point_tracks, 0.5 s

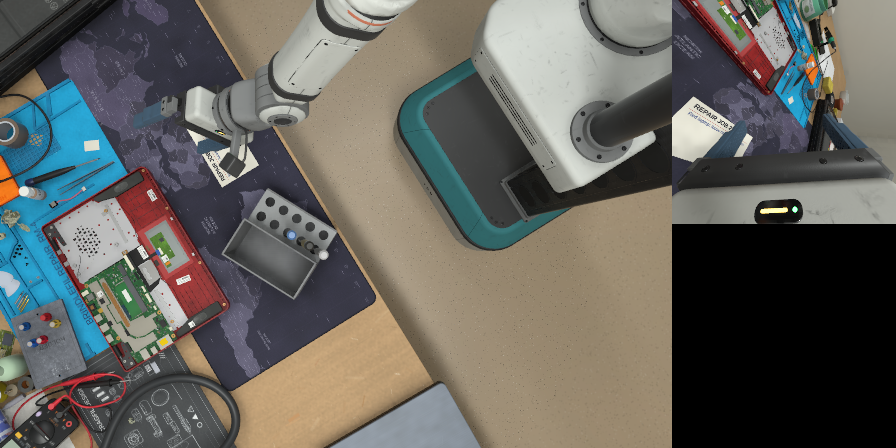R -253 -140 833, -81 14 56, -58 -21 -79, 110. Camera 933, 0 -7 -100
0: (226.9, 113.6, 0.765)
1: (205.4, 146.6, 0.884)
2: (137.1, 118.4, 0.781)

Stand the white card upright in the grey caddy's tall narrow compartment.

0: (226.7, 113.3, 0.773)
1: (204.6, 145.9, 0.891)
2: (137.4, 117.9, 0.788)
